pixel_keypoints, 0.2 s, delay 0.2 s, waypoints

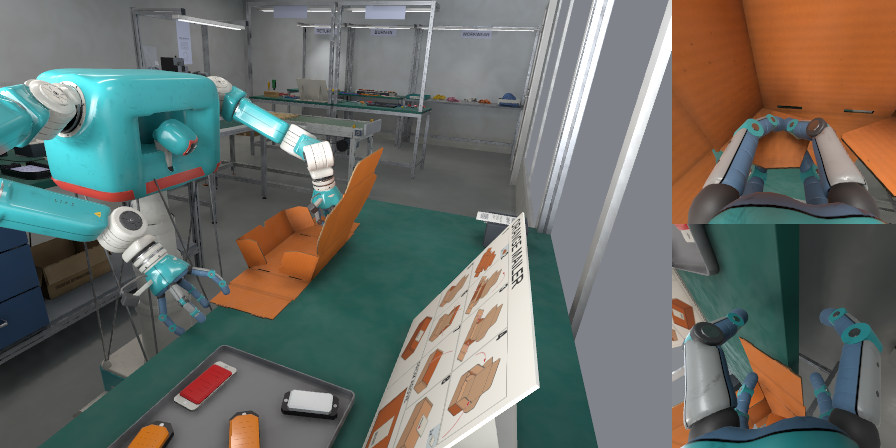R -265 170 787, 64 74 19, -25 -4 97, 99, tips 0 -57 123, 57 0 123, 0 56 123, -56 0 123. L -9 9 1130, 17 87 47, -91 32 -27, 2, tips 0 6 122, 7 0 123, 0 -8 122, -8 0 123. Base. Camera 475, 5 -93 -37

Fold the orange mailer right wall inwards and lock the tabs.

R334562486376641481379617491t500500500i500500500m500500501r499500500 L488450503494508506497506504t502478483i470500475m504532472r530500475 B500500500
